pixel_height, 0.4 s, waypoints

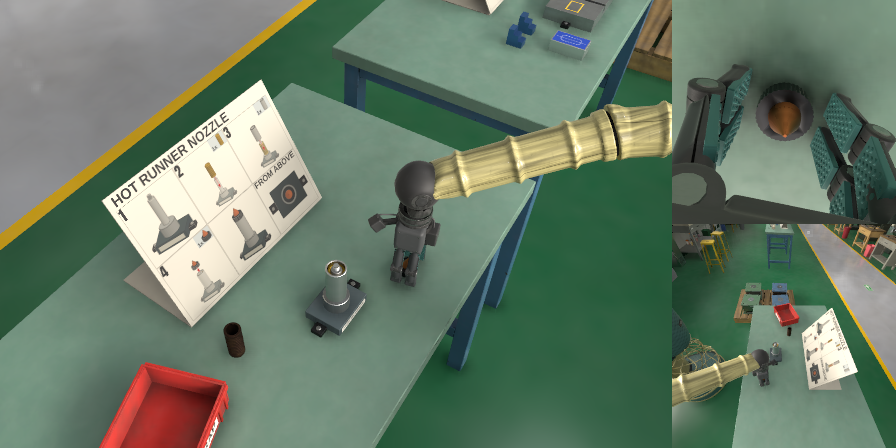R 147 1046 803, 0 100 0, 34 -1 94, 60. Camera 1067, 0 75 66, 100 0 0

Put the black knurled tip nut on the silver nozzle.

R407262025501500500470
